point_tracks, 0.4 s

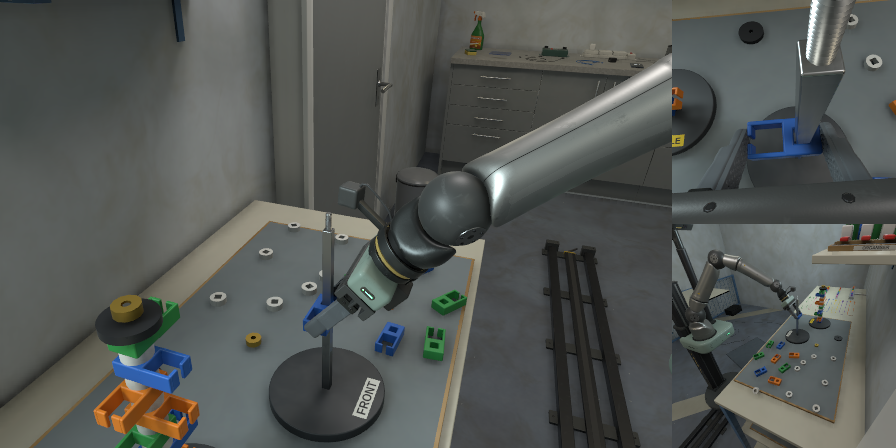R -12 111 626, -61 57 55, 34 -44 83, 61. Base. Camera 566, 2 -89 -46
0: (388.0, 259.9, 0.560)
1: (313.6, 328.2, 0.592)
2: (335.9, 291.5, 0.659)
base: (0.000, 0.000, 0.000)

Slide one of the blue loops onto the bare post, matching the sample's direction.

0: (382.4, 320.4, 0.601)
1: (314.7, 378.6, 0.637)
2: (332.9, 343.9, 0.696)
